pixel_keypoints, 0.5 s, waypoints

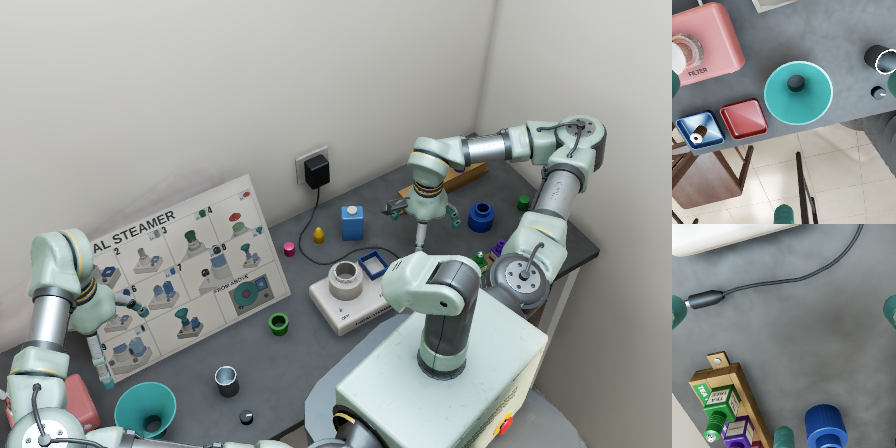R 192 21 1624, 2 63 77, 21 -76 62, 142, tips 0 -78 147, 69 40 147, -69 40 147. L -399 201 1262, 2 64 77, 70 -56 45, 142, tips 0 82 147, 71 -41 147, -71 -41 147. Base. Camera 1378, -2 -64 -77

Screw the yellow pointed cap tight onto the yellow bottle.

R564435491561524498563460485t500516499i481488500m520488500 L249614500 B500500500
